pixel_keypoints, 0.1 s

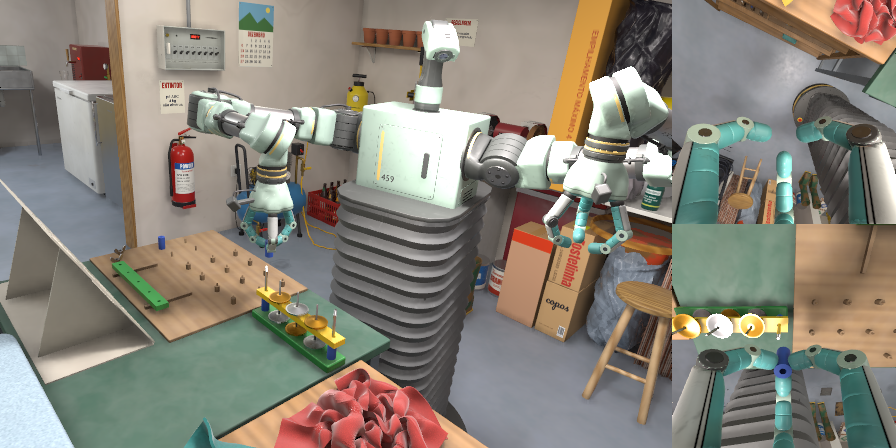R -142 50 1023, -8 93 37, -23 -38 90, 13, tips 0 -16 132, 12 7 132, -13 7 132. L 399 38 794, -7 93 36, -99 -3 -13, 31, tips 0 23 132, 20 -12 133, -20 -12 133. Base. Camera 1410, 8 -93 -36

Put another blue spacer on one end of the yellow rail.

R456469448454555455452549444t500503499i497498498m504498497 L759428500724532500754533500t500500500i500500500m500500500 B500500500
